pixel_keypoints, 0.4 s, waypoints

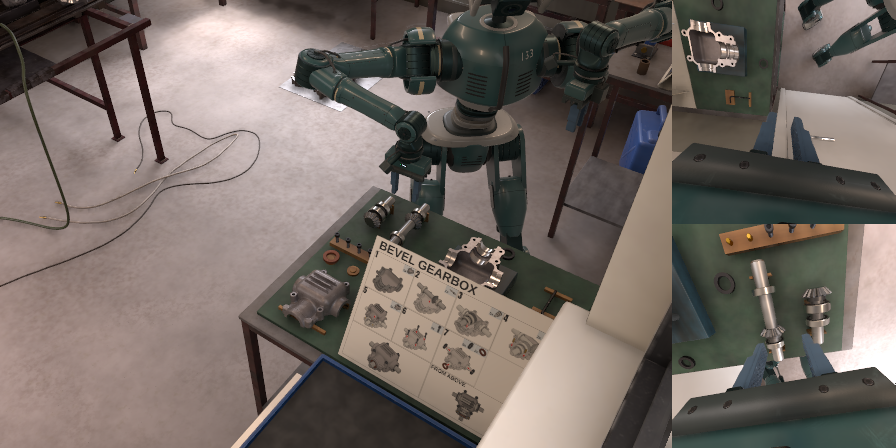R 180 -83 1751, 0 72 69, -85 -37 38, 50. L 543 -230 1528, 0 72 69, 67 -51 54, 22. Base. Camera 2157, -1 -72 -69

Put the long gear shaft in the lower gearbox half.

R570397500579458500556445500 L749280500740342500732354500 B536530473
